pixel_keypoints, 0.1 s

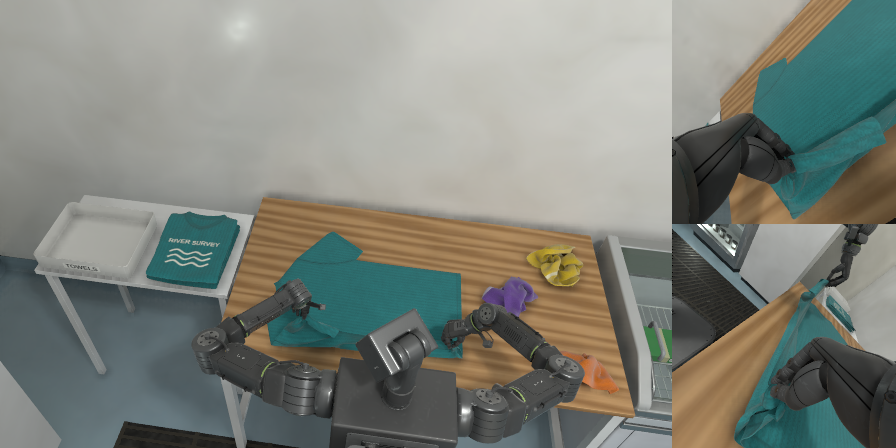R 373 395 1812, -3 69 72, -99 -12 8, 0, tips 13 30 104, 19 41 105, 7 41 105, -11 38 102, -24 40 92. L -101 294 1802, -6 81 58, -13 57 -81, 0, tips 13 -32 104, 18 -43 106, 3 -41 105, -10 -39 102, -24 -40 92. Base. Camera 1651, 3 -69 -72

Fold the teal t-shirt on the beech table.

R619657492615688492609687492t504531484i496482491m498491495r500500500l500500500 L467600492466647489468637494t504469483i498520490m501508495r500499500l500500500 B513500500
